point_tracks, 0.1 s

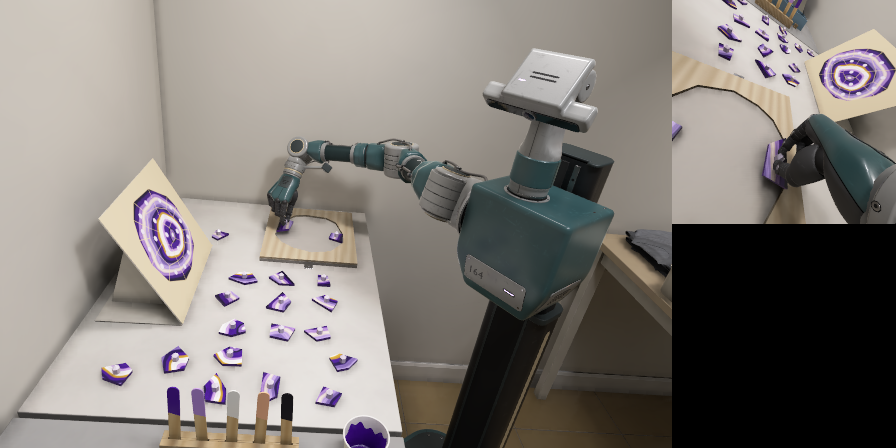R -157 -12 1414, -10 88 47, -41 39 -82, 1, tips 15 35 124, 16 58 125, 7 45 63, -10 43 56, -22 42 50. Base. Camera 1512, 10 -88 -47
0: (286.2, 183.5, 1.358)
1: (285.9, 217.8, 1.423)
2: (282.4, 220.4, 1.405)
3: (0.015, 0.035, 0.124)
4: (0.016, 0.058, 0.125)
5: (0.007, 0.045, 0.063)
6: (-0.010, 0.043, 0.056)
7: (-0.022, 0.042, 0.050)
base: (0.000, 0.000, 0.000)

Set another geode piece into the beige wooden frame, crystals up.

0: (285.9, 185.5, 1.359)
1: (285.7, 219.5, 1.424)
2: (282.3, 222.1, 1.408)
3: (0.017, 0.047, 0.120)
4: (0.018, 0.046, 0.121)
6: (-0.011, 0.043, 0.056)
